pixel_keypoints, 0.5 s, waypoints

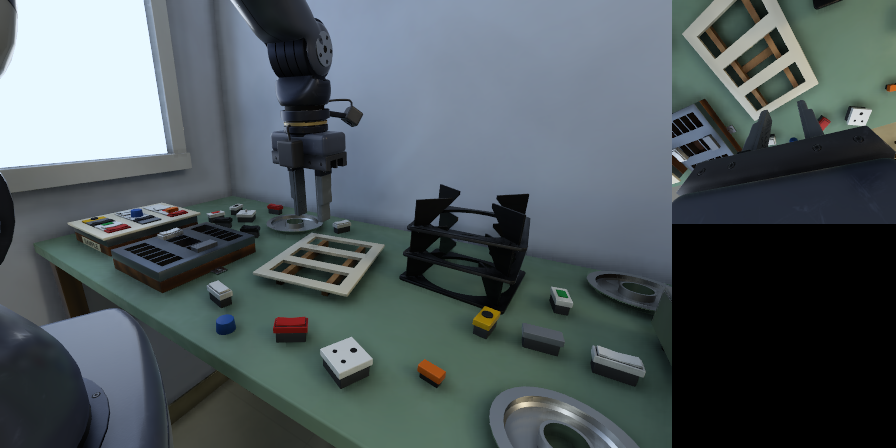R -39 -22 506, 4 92 38, 78 21 -59, 40. Base. Camera 1085, 1 -95 -32

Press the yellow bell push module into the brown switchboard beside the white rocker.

R611391326586514358627530340 B500500500
